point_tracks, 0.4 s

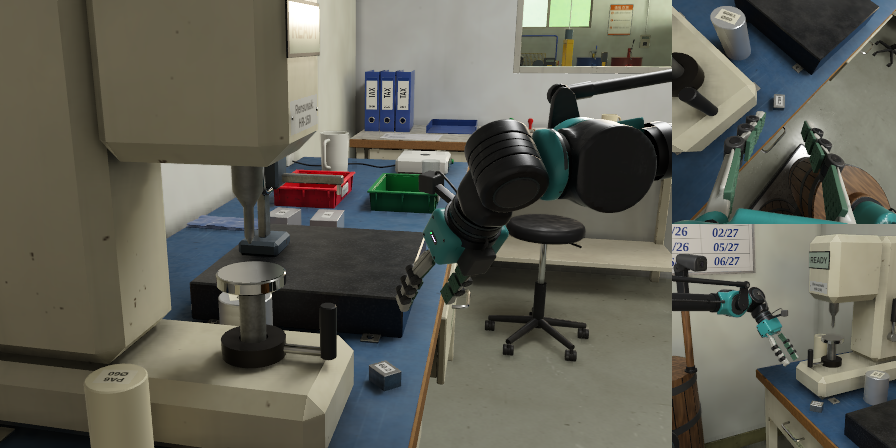R 125 94 897, -21 61 77, 94 -10 34, 56. Camera 1450, 0 -97 -26
0: (459.2, 240.7, 0.805)
1: (402.3, 296.9, 0.884)
2: (452.3, 289.3, 0.909)

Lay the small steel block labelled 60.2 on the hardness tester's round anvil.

0: (448.0, 294.0, 0.867)
1: (385.9, 332.8, 0.946)
2: (429.5, 322.5, 0.980)
